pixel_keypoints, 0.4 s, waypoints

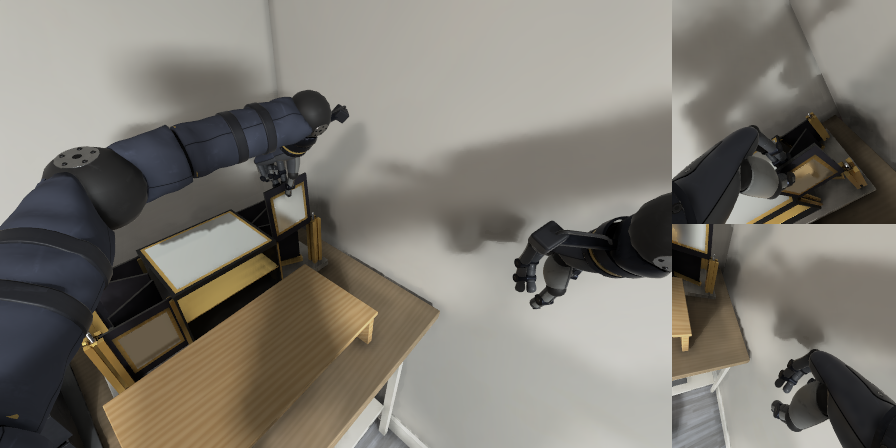R 303 106 468, 0 82 57, 6 -57 82, 17, tips 15 31 124, 24 63 125, 7 63 125, -10 40 66, -21 39 59. L -115 -79 685, -2 79 61, 74 42 -52, 0, tips 15 -38 125, 24 -53 126, 7 -53 126, -10 -43 56, -22 -42 51. Base. Head 13 35. Camera 609, 0 -82 -57

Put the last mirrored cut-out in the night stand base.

R727508500699617496687586504t500500500i500500500m500500500r500500499l500500500 L452421584456490573452486568t502489497i499506498m499504498r500501500l500500500 B500500500
